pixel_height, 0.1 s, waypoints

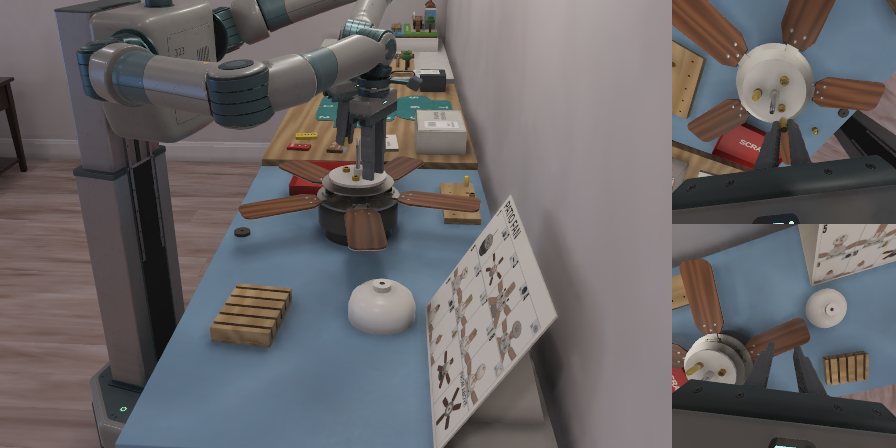R 73 513 1341, 0 100 0, -49 1 -87, 35. L 16 526 1600, -12 98 17, -82 0 -58, 14. Base. Camera 771, -1 43 90, 100 1 0

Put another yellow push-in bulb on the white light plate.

R372170258500499501500 L346143230500500500486 B500500500
